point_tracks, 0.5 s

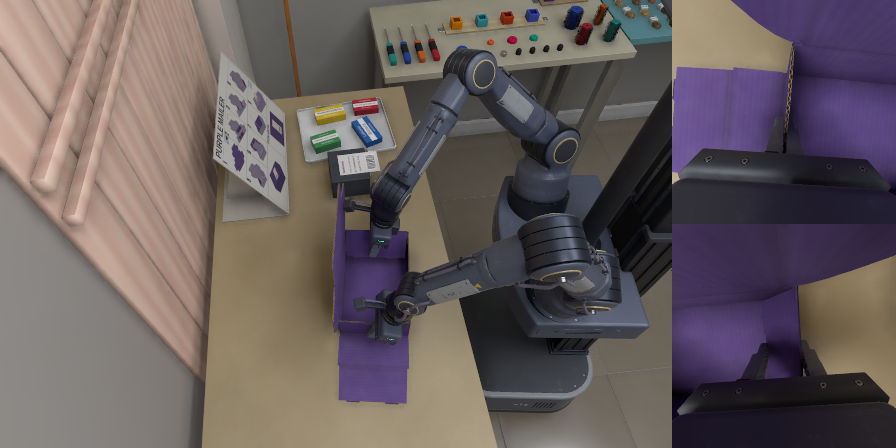R 97 53 1278, -13 55 82, 7 -82 56, 44. L 87 257 1170, -32 52 79, 6 -82 57, 3. Base. Camera 1928, -5 -57 -82
0: (381.6, 217.5, 1.179)
1: (371.9, 253.9, 1.260)
2: (372.5, 233.2, 1.296)
10: (391.9, 311.6, 1.074)
11: (371.5, 326.1, 1.176)
12: (371.3, 335.0, 1.163)
base: (0.000, 0.000, 0.000)

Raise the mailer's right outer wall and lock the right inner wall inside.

0: (390.4, 212.6, 1.216)
1: (367.5, 245.4, 1.289)
2: (368.1, 225.5, 1.325)
10: (391.6, 313.1, 1.081)
11: (370.9, 327.9, 1.182)
12: (370.8, 335.9, 1.170)
